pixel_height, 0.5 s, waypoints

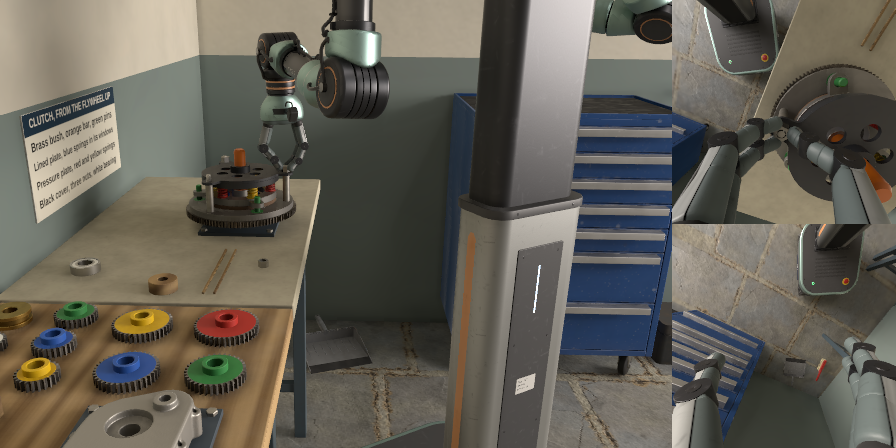R 420 228 1573, 0 100 0, -88 0 -48, 126, tips 0 -75 146, 12 74 147, -12 74 147. L -107 317 1316, 3 100 1, -94 3 -33, 5, tips 0 12 144, 12 -10 146, -12 -10 145. Base. Camera 455, 0 32 95, 100 -1 0

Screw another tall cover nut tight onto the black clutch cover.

R505105227t500500500i500500500m500500500 L284162138501616500495t500496498i500503499m500502499 B500500500
